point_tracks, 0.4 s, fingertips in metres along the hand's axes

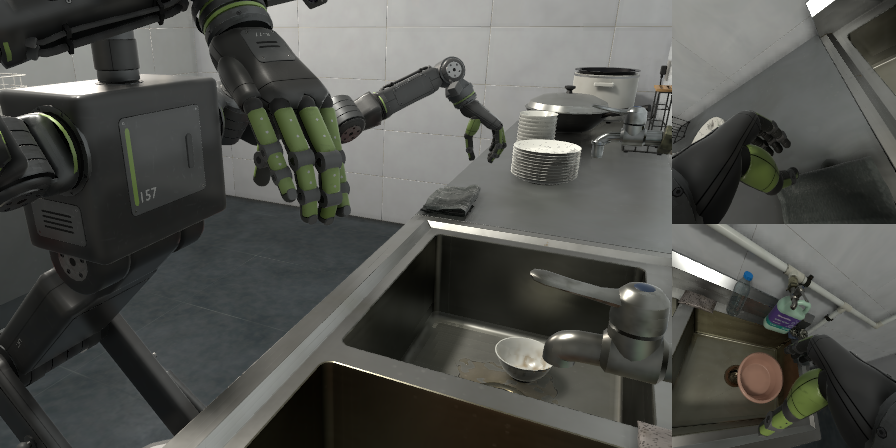R -36 -32 479, 1 93 36, 61 27 -74, 96, tips 15 -12 123, 21 106 124, 4 106 125, -13 107 122, -28 104 102. L 364 -170 1338, -4 93 36, -98 -11 18, 30, tips 15 -24 124, 21 -69 126, 4 -69 125, -13 -70 122, -28 -72 109. Camera 1248, -1 -93 -35
0: (289.2, 45.8, 0.437)
1: (261.4, 173.5, 0.522)
2: (334.3, 202.9, 0.437)
3 thumb: (0.015, -0.012, 0.123)
4 index: (0.021, 0.106, 0.124)
5 middle: (0.004, 0.106, 0.125)
6 ring: (-0.013, 0.107, 0.122)
7 little: (-0.028, 0.104, 0.102)
10: (487.6, 106.6, 1.294)
11: (470.6, 154.2, 1.342)
12: (491.0, 156.0, 1.333)
13 thumb: (0.015, -0.024, 0.124)
14 index: (0.021, -0.069, 0.126)
15 middle: (0.004, -0.069, 0.125)
16 ring: (-0.013, -0.070, 0.122)
17 little: (-0.028, -0.072, 0.109)

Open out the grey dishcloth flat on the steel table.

10: (476.1, 119.4, 1.311)
11: (460.0, 166.9, 1.353)
12: (481.2, 167.0, 1.356)
13 thumb: (0.015, -0.022, 0.124)
14 index: (0.021, -0.071, 0.126)
15 middle: (0.004, -0.072, 0.125)
16 ring: (-0.013, -0.072, 0.122)
17 little: (-0.028, -0.074, 0.109)
